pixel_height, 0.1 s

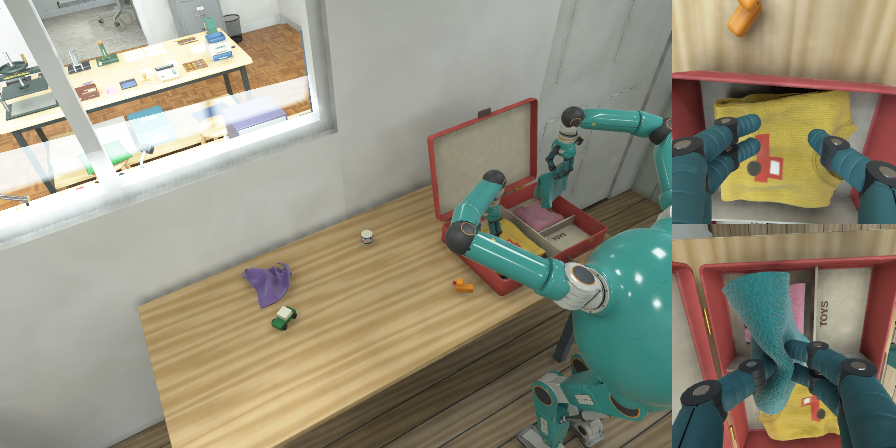R 724 1083 1397, -1 100 1, 47 1 -88, 4, tips 0 -12 144, 12 8 146, -12 10 146. L 423 1168 1191, -1 100 0, -48 -1 88, 40, tips 0 29 146, 12 -28 147, -12 -28 147. Base. Camera 1334, -6 67 74, 100 9 0

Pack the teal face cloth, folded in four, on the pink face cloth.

R555172252500500500497t500527484i500478489m500479489 L483233166500500500501t500500500i500500500m500500500 B500493500
